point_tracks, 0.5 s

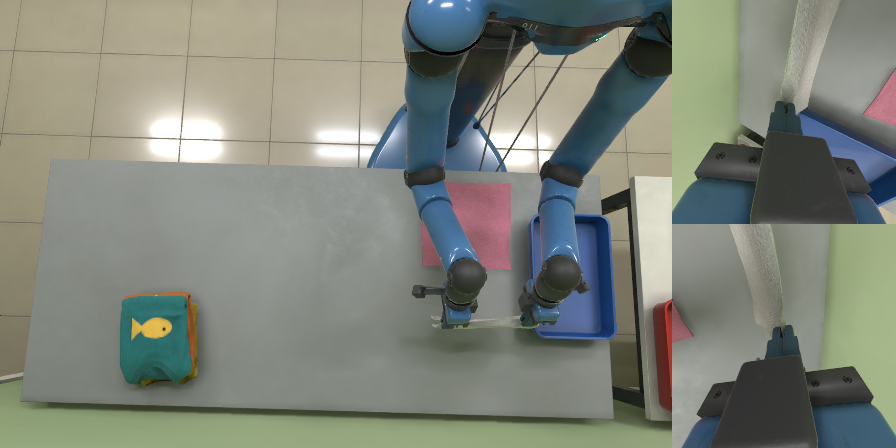R 270 238 1247, 0 58 81, 3 81 -58, 4. L 465 233 1249, -1 58 81, -4 -81 58, 3. Base. Camera 1452, 1 -17 -99
0: (456.4, 298.4, 1.149)
1: (446.0, 316.7, 1.254)
2: (447.5, 325.9, 1.240)
10: (543.8, 295.8, 1.151)
11: (526.0, 314.6, 1.256)
12: (528.4, 323.6, 1.242)
base: (0.000, 0.000, 0.000)

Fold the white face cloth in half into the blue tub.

0: (462.1, 293.4, 1.142)
1: (453.8, 316.2, 1.241)
2: (456.5, 324.0, 1.228)
10: (548.3, 278.5, 1.148)
11: (532.3, 302.4, 1.247)
12: (536.0, 310.2, 1.233)
